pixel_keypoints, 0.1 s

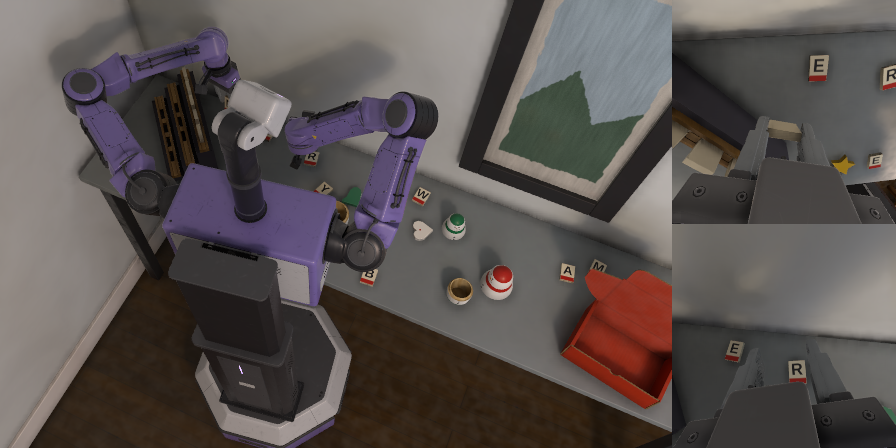R -71 -274 1763, 5 -29 96, 99 14 -1, 50. L -298 -349 1810, 8 50 86, 79 50 -36, 35. Base. Camera 1595, 2 -48 -88

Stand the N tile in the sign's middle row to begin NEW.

R469359500 L371258489389309491378297490 B500500500
